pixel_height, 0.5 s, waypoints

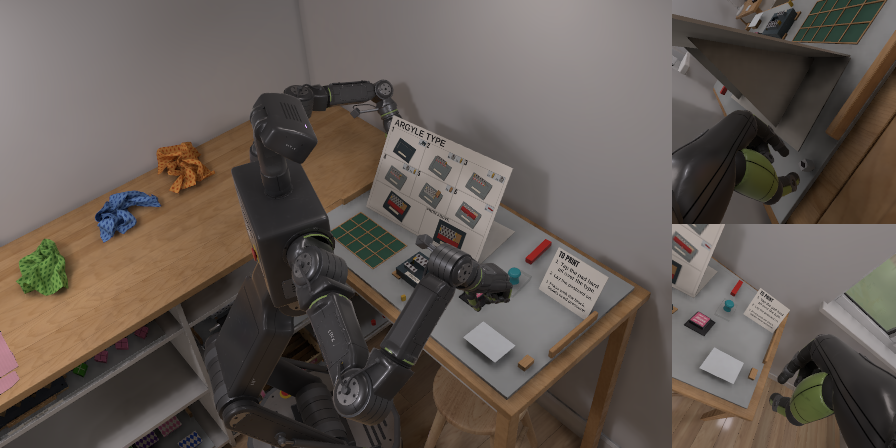R 190 1122 942, 0 100 -1, 83 1 56, 5, tips 15 32 124, 15 61 125, 6 43 74, -10 41 66, -21 39 59. L 61 1368 1784, 13 99 3, -31 1 95, 12, tips 15 -28 124, 15 -67 126, 7 -43 74, -10 -40 66, -22 -39 59. Base. Camera 1438, -7 67 73, 99 11 0

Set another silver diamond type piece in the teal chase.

R482301316500500500501t500501500i500501500m501500499r500500499l500500500 L399157069500500500501t500501500i500500500m500500500r500500500l500500500 B500500500
